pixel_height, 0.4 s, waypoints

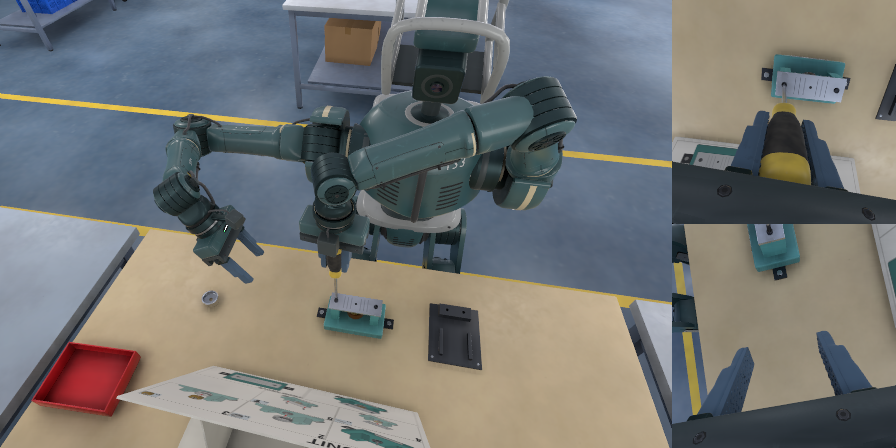R -178 641 475, 50 86 -10, -18 -1 -98, 60. L -5 582 434, 0 100 1, 96 0 -30, 29. Base. Camera 790, 0 74 67, 100 1 0

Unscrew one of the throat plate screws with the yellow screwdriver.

R250263148500500500500 L335263204499391499471
